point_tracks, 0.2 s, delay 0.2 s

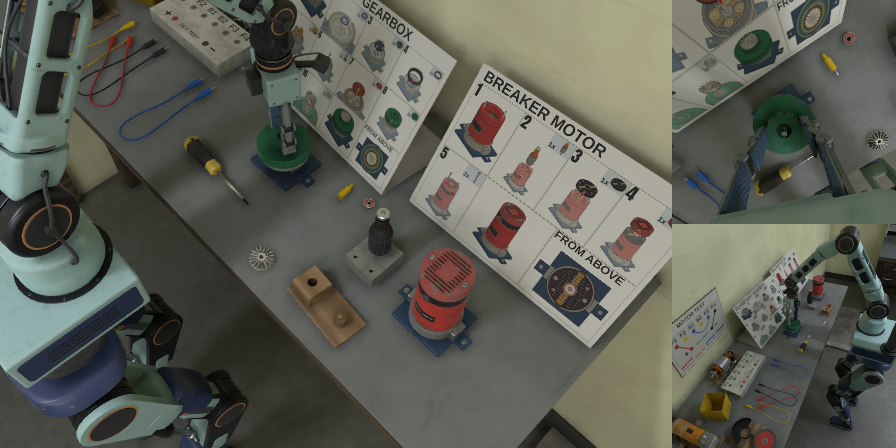R -103 -177 1207, 1 55 84, 37 78 -51, 55. Base. Camera 1005, 0 -55 -84
0: (276.5, 85.9, 1.107)
1: (275.4, 117.9, 1.226)
2: (288.1, 145.2, 1.188)
base: (0.000, 0.000, 0.000)

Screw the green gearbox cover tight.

0: (276.0, 85.3, 1.107)
1: (289.5, 119.7, 1.224)
2: (272.7, 142.5, 1.192)
